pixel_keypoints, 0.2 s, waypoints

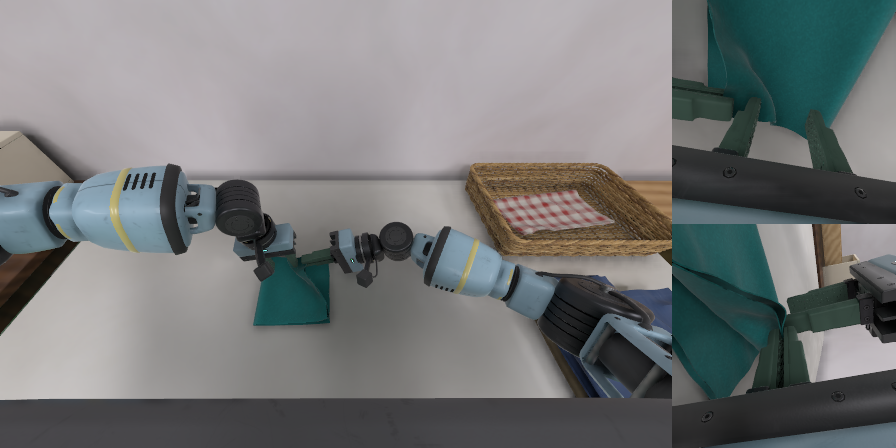R -66 85 557, -95 22 22, -31 -60 -74, 3. L -125 92 555, 16 57 81, -98 16 8, 45. Base. Head 0 50. Camera 543, 0 -64 -77

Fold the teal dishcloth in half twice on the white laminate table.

R520537500472555495469550504 L419515470427559476456553474
